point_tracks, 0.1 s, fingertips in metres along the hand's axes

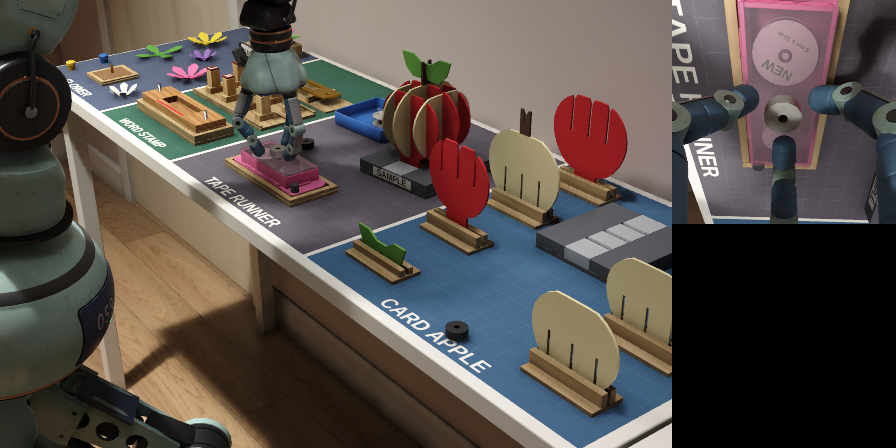R -85 -115 1480, 3 89 44, 99 -8 9, 38, tips 0 -27 147, 23 14 146, -24 14 147. Base. Camera 613, -4 -89 -45
0: (272.1, 66.0, 1.427)
1: (257.2, 146.1, 1.478)
2: (296.8, 143.2, 1.483)
3 thumb: (0.000, -0.027, 0.147)
4 index: (0.023, 0.014, 0.146)
5 middle: (-0.024, 0.014, 0.147)
base: (0.000, 0.000, 0.000)

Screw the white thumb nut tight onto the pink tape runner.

0: (271.9, 66.1, 1.427)
1: (259.6, 149.3, 1.467)
2: (294.3, 140.2, 1.494)
3 thumb: (0.000, -0.028, 0.147)
5 middle: (-0.023, 0.014, 0.147)
